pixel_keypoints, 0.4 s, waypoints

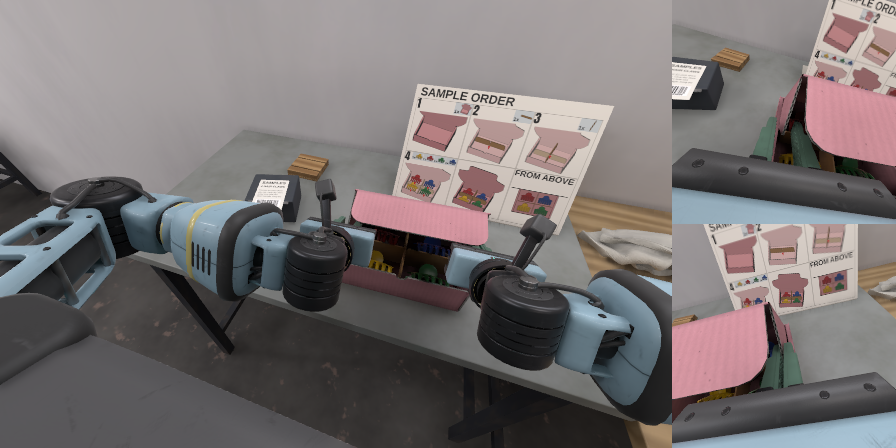R 243 41 471, 26 -27 92, 95 22 -21, 2. L 26 1 513, 25 -26 93, 96 20 -20, 22. Base. Head 19 46. Camera 1338, 0 -70 -72

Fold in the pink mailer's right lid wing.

R656580505629533506646538503 L466528455499512471479500470 B500500500
